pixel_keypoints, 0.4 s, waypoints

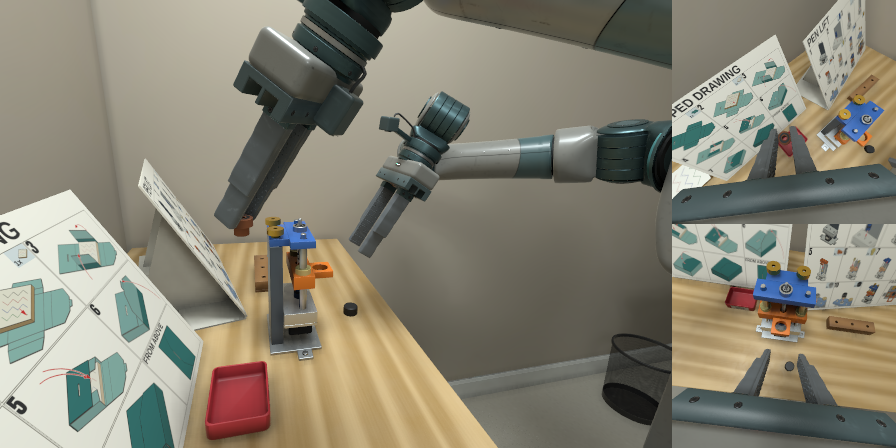R 47 35 600, -53 84 12, -24 -28 93, 49. L -100 -15 343, -55 73 41, 35 -25 91, 22. Base. Camera 358, 4 -96 -28

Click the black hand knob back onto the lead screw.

R565499583537586585525564577 L460327501409474473398479531 B500500500
